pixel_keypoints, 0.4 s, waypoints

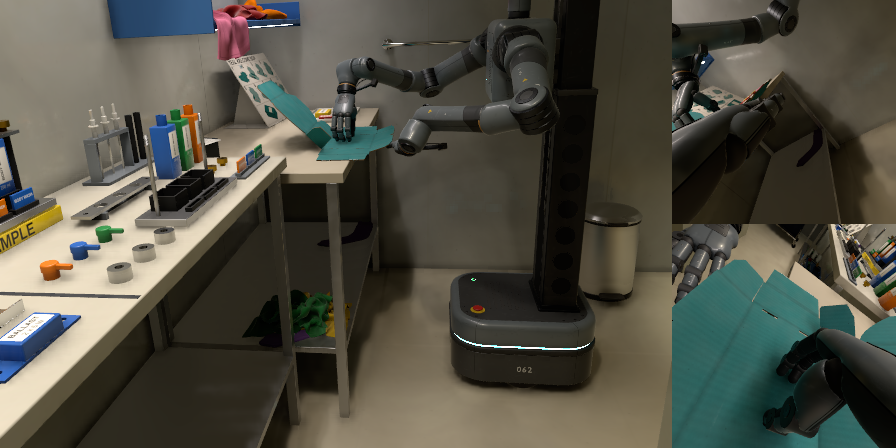R 44 -298 1935, 9 91 40, -33 41 -85, 43, tips 17 15 124, 26 74 124, 6 76 124, -15 79 121. L 217 -171 1794, -1 72 69, 12 69 -72, 28, tips 58 -103 74, 33 -143 97, 6 -153 101, -22 -144 98. Base. Camera 1187, -5 -94 -33

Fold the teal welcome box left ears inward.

R509320503516368506509377502t500500500i501508502m500506502r500500500 L562347494560402496558391493t500500500i500501500m500501501r500499498 B500500500
